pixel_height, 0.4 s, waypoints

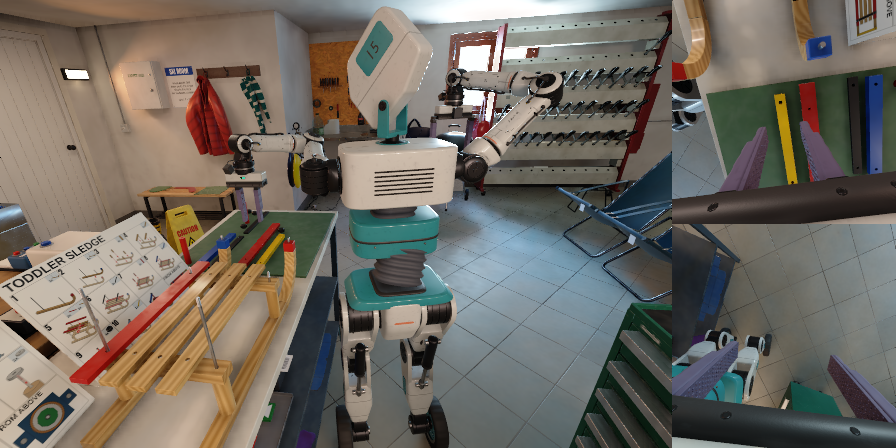R 440 236 1231, 0 100 0, 100 0 9, 128. L -314 404 1005, 1 100 -2, -99 1 16, 46. Base. Camera 602, -2 40 92, 100 4 0

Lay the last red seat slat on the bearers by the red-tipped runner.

R448149366500500500500 L259220125502500501500 B500500500
